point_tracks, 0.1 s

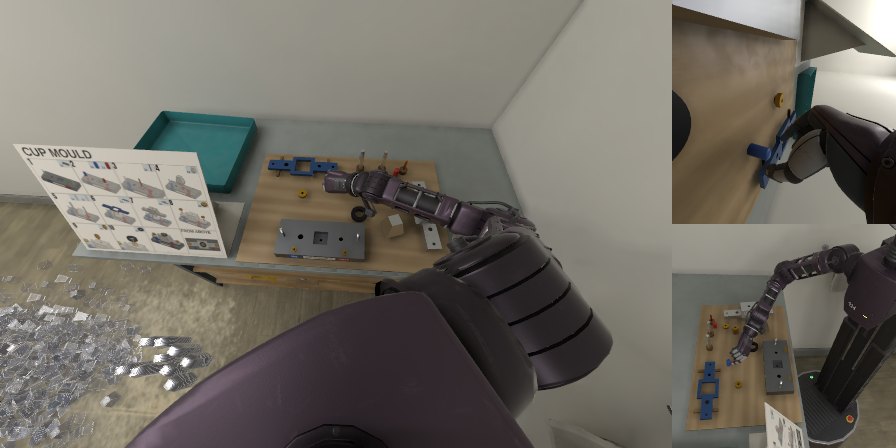R -4 -131 707, -5 -35 94, -100 6 -3, 23, tips 13 15 105, 13 64 106, 5 37 62, -8 34 55, -18 33 50. Base. Head -28 62. Camera 622, 0 -47 -88
0: (335.6, 189.5, 0.594)
1: (340.4, 181.2, 0.707)
2: (326.8, 181.9, 0.706)
3: (0.013, 0.015, 0.105)
4: (0.013, 0.064, 0.106)
5: (0.005, 0.037, 0.062)
6: (-0.008, 0.034, 0.055)
7: (-0.018, 0.033, 0.050)
base: (0.000, 0.000, 0.000)
head: (-0.487, 1.082)

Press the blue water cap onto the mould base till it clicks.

0: (335.7, 189.1, 0.589)
1: (340.5, 180.9, 0.702)
2: (326.9, 181.6, 0.701)
4: (0.013, 0.065, 0.106)
